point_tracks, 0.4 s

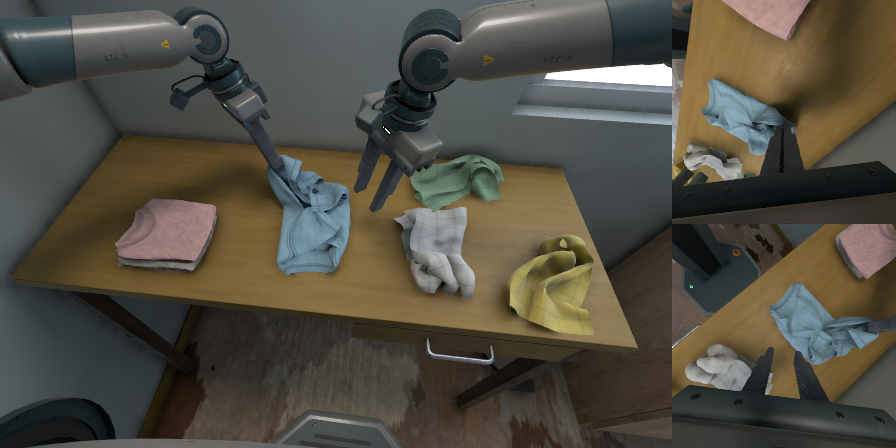R 59 -53 588, -20 57 80, -56 -73 39, 37. L -130 -132 694, 30 61 74, -54 -53 65, 3. Base. Head 7 53. Camera 1414, 0 -60 -80
0: (390.6, 142.1, 0.492)
1: (377.9, 205.0, 0.577)
2: (358.7, 182.7, 0.599)
10: (244.7, 112.0, 0.605)
11: (271.0, 158.5, 0.701)
12: (275.5, 162.8, 0.686)
base: (0.000, 0.000, 0.000)
head: (0.122, 0.920)

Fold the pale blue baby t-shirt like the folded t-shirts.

0: (352.2, 145.9, 0.533)
1: (350.0, 205.1, 0.616)
2: (334.8, 184.4, 0.642)
10: (232.2, 116.1, 0.633)
11: (266.1, 159.7, 0.721)
12: (270.5, 161.6, 0.707)
head: (0.120, 0.919)
